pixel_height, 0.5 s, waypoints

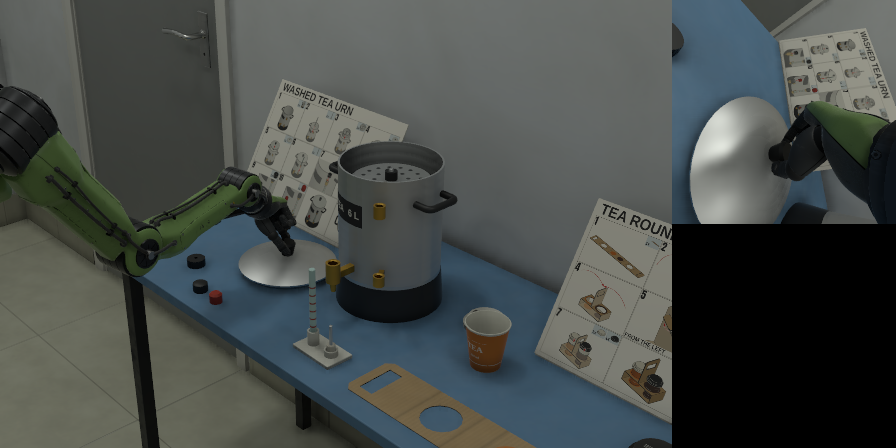R -110 974 1871, 47 88 -2, 4 0 100, 14, tips 15 25 124, 15 66 125, 6 44 65, -10 41 58. Base. Camera 1026, 0 44 90, 100 1 0

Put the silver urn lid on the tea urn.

R286239063500500500486t501518495i502483495m500501498r500501498 B500500500
